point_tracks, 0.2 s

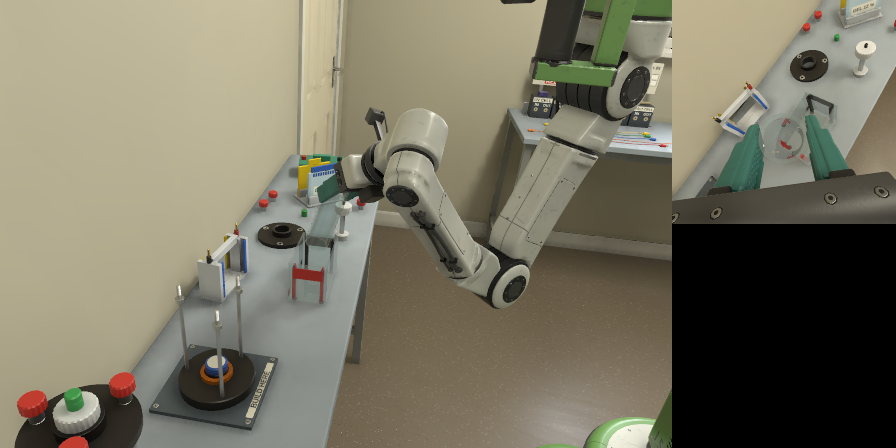R 0 -56 909, -53 28 80, 82 -8 57, 44. Base. Camera 619, 5 -88 -46
0: (374.8, 167.3, 0.813)
1: (320.3, 192.4, 0.891)
2: (349.5, 190.9, 0.927)
base: (0.000, 0.000, 0.000)

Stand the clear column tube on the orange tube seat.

0: (365.8, 174.0, 0.774)
1: (312.7, 203.0, 0.854)
2: (341.3, 200.1, 0.887)
